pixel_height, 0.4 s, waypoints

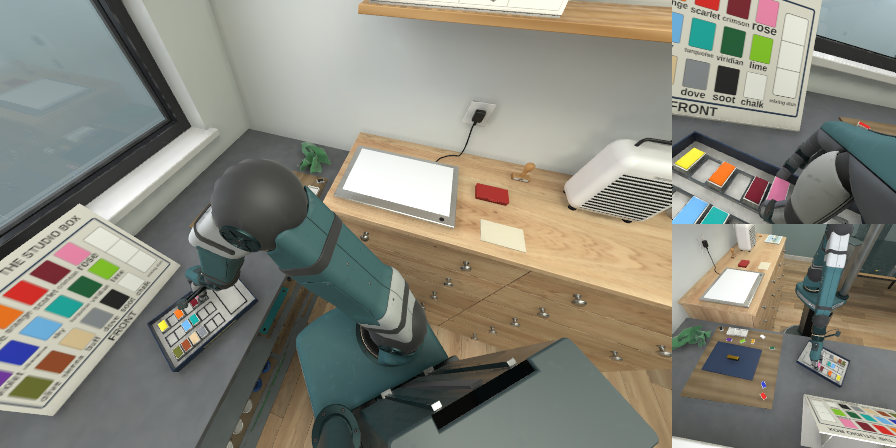R -415 669 224, -31 90 -30, -70 0 72, 15, tips 15 26 124, 15 66 125, 6 44 65. Base. Camera 710, 0 81 59, 100 0 0

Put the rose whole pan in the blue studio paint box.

R199295028500500500485t500506498i501494498m500500501
